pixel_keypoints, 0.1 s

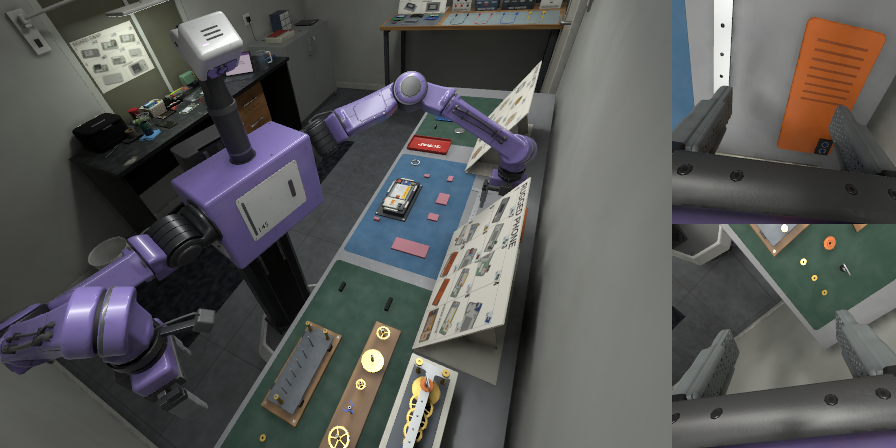R -244 258 515, 14 69 71, 55 54 -64, 94. L 524 -58 1003, 14 69 71, 88 24 -41, 94. Base. Camera 801, -14 -69 -71

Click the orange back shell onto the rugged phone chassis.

R310688500 L677432494687482495648470496 B500500500
